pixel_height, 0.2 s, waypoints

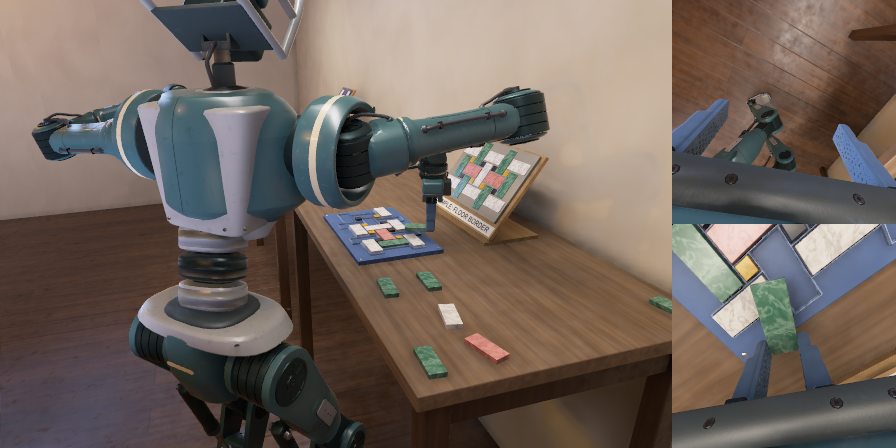R 224 431 1107, 0 100 1, 15 -1 99, 29. L -420 333 1281, 0 100 0, 86 0 50, 110. Base. Camera 485, -1 36 93, 100 3 0

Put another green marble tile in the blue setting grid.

R422220053500481500472 L187173151 B500500500
